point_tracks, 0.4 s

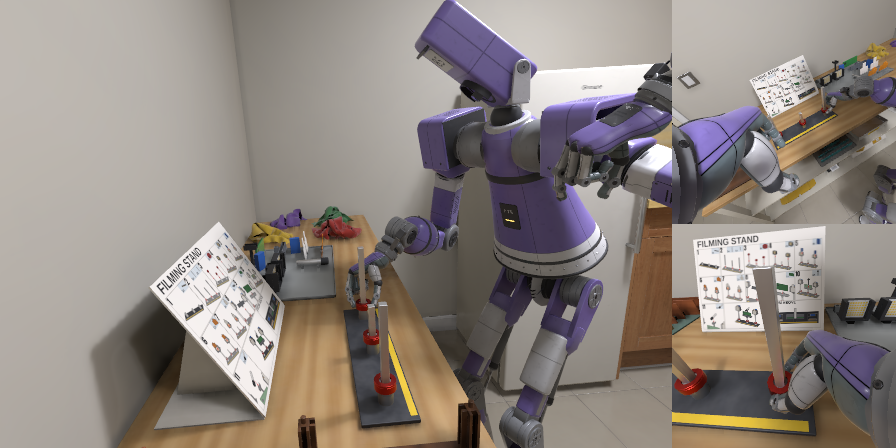R 69 201 934, -3 93 -37, -99 4 16, 22, tips 15 21 124, 15 70 125, 7 44 66, -10 42 59. L 389 -51 574, 8 87 49, 100 -5 -7, 29, tips 15 -16 124, 15 -78 125, 7 -43 74, -10 -40 66. Base. Camera 1283, -6 -97 -25
0: (361.8, 256.2, 0.978)
1: (370.0, 301.4, 0.931)
2: (353.8, 301.4, 0.938)
3: (0.015, 0.021, 0.124)
4: (0.015, 0.070, 0.125)
5: (0.007, 0.044, 0.066)
6: (-0.010, 0.042, 0.059)
10: (603.5, 112.9, 0.516)
11: (598.6, 189.6, 0.572)
12: (565.8, 191.3, 0.576)
13: (0.015, -0.016, 0.124)
14: (0.015, -0.078, 0.125)
15: (0.007, -0.043, 0.074)
16: (-0.010, -0.040, 0.066)
base: (0.000, 0.000, 0.000)

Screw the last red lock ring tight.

0: (366.7, 256.3, 0.975)
1: (370.5, 302.4, 0.927)
2: (353.0, 300.7, 0.943)
3: (0.014, 0.017, 0.124)
4: (0.015, 0.075, 0.125)
5: (0.007, 0.044, 0.067)
6: (-0.010, 0.041, 0.060)
10: (603.3, 113.1, 0.516)
11: (598.4, 189.8, 0.572)
12: (565.6, 191.5, 0.576)
13: (0.014, -0.015, 0.124)
16: (-0.010, -0.040, 0.065)
